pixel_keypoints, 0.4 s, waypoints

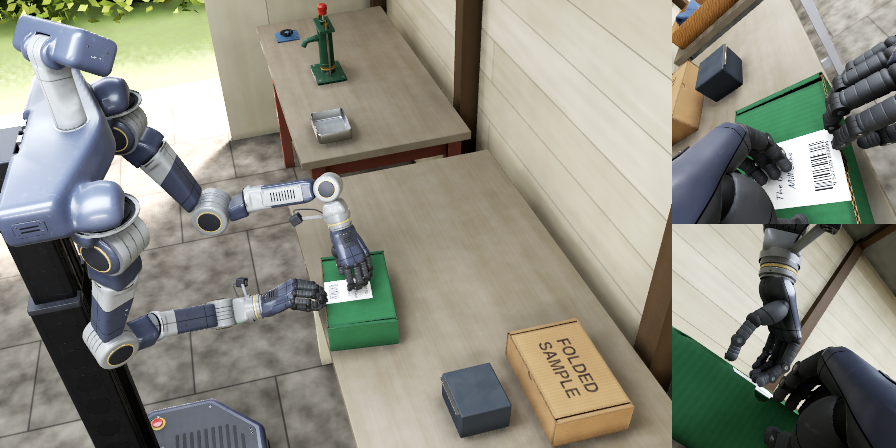R -43 190 1765, 89 31 33, 45 -72 -52, 24, tips 15 28 124, 22 67 126, 4 67 126, -12 66 121, -27 68 110. L 27 135 1786, 5 72 69, -43 -61 67, 43, tips 15 -17 124, 21 -75 124, 4 -75 124, -12 -77 122, -27 -80 109. Base. Camera 1314, -8 -78 -62

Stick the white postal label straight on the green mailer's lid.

R438595501480622499484610504t500500500i499494499m501494498r500500500l500500500 L513532503507567505520596503t500500500i499497502m499498501r500500500l500500500
